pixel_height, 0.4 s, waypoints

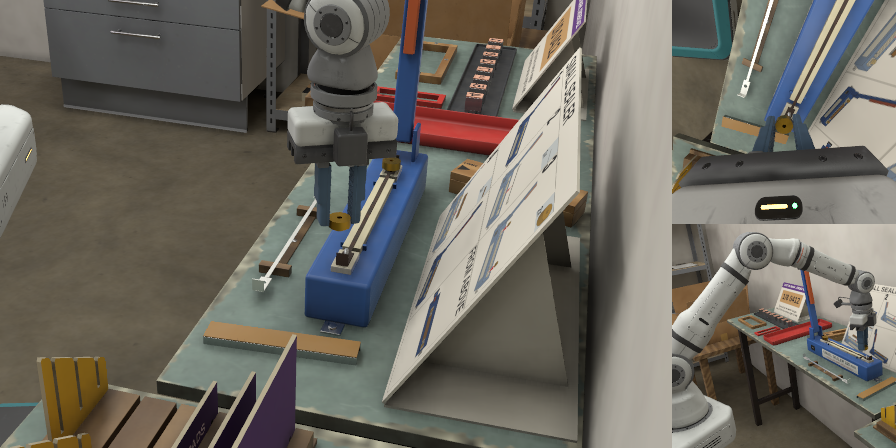R 21 470 902, 0 100 1, 97 0 24, 24. Base. Camera 592, 2 47 88, 100 -4 0

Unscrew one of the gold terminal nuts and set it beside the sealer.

R321209121500600501487 B500500500
